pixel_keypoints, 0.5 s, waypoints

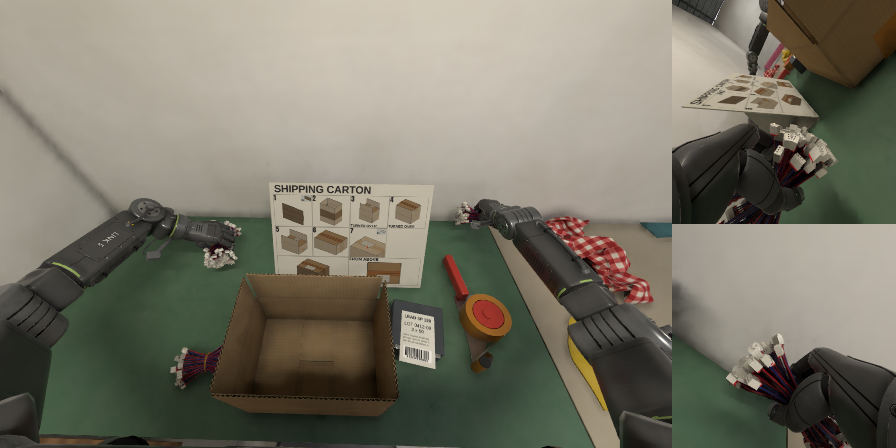R 434 -14 792, 5 43 90, 15 -89 42, 11, tips 13 25 104, 17 48 105, 3 48 105, -10 57 102, -23 72 92. L -318 70 720, 12 51 85, -99 16 5, 29, tips 13 -16 104, 17 -60 105, 3 -56 104, -10 -60 102, -23 -63 91. Base. Camera 1467, 0 -66 -75

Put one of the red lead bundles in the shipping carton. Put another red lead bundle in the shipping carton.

R668438438646482444645464450t499499500i500500500m500500500r500499500l500500500 L352481432374520441386517442t500482496i500511498m500500500r500503500l499503500 B500500500
